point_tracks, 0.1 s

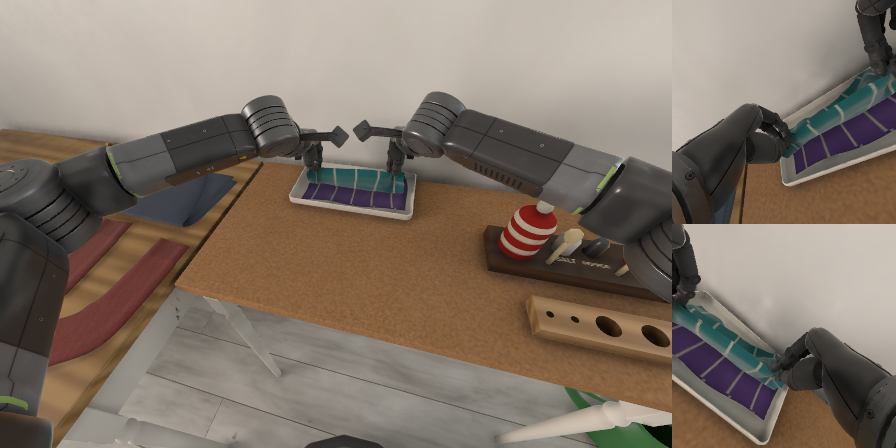R 134 -127 611, 1 54 84, 5 -84 53, 0, tips 13 39 125, 25 47 125, 5 50 126, -10 43 56, -22 42 51. L -54 -126 623, 7 54 84, -16 83 -53, 0, tips 20 -54 120, 23 -66 125, 6 -52 123, -10 -43 56, -22 -42 51. Base. Head 12 36. Camera 453, -4 -68 -73
0: (404.9, 122.7, 0.510)
1: (394.1, 170.6, 0.606)
2: (393.4, 164.2, 0.617)
3: (0.013, 0.039, 0.125)
4: (0.025, 0.047, 0.125)
5: (0.005, 0.050, 0.126)
6: (-0.010, 0.043, 0.056)
7: (-0.022, 0.042, 0.051)
10: (303.1, 125.3, 0.522)
11: (311.1, 172.2, 0.617)
12: (312.9, 166.0, 0.628)
13: (0.020, -0.054, 0.120)
14: (0.023, -0.066, 0.125)
15: (0.006, -0.052, 0.123)
16: (-0.010, -0.043, 0.056)
17: (-0.022, -0.042, 0.051)
base: (0.000, 0.000, 0.000)
head: (0.202, 0.621)

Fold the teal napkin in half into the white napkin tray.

0: (407.5, 115.0, 0.497)
1: (395.1, 165.1, 0.594)
2: (394.4, 158.7, 0.604)
3: (0.018, 0.071, 0.110)
4: (0.019, 0.034, 0.118)
5: (0.005, 0.034, 0.117)
7: (-0.021, 0.041, 0.051)
10: (302.4, 117.2, 0.508)
11: (310.2, 166.3, 0.604)
12: (312.1, 160.0, 0.614)
13: (0.018, -0.069, 0.112)
14: (0.022, -0.054, 0.121)
15: (0.005, -0.043, 0.118)
17: (-0.021, -0.041, 0.051)
head: (0.200, 0.620)
